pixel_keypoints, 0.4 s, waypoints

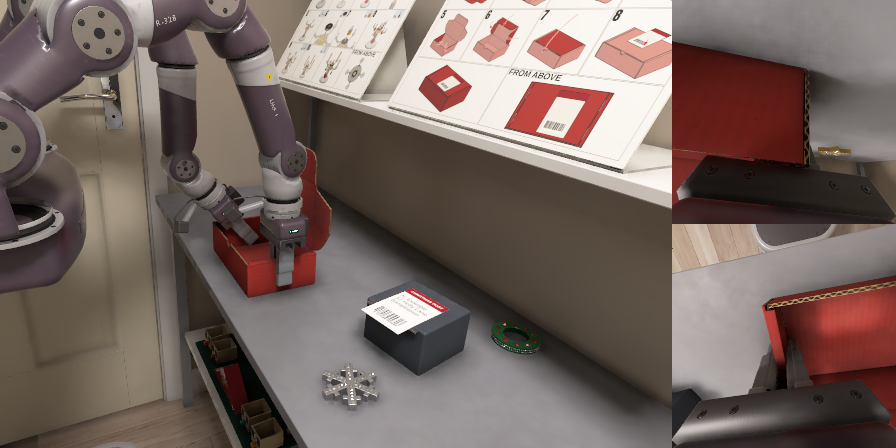R -101 96 880, -5 93 36, -50 -33 80, 13. L -194 25 1056, 48 63 61, -50 -37 78, 14. Base. Camera 454, 7 -93 -37

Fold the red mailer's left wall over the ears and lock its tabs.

R445487501447581506442574494 L377470500409514508416528498 B500500500
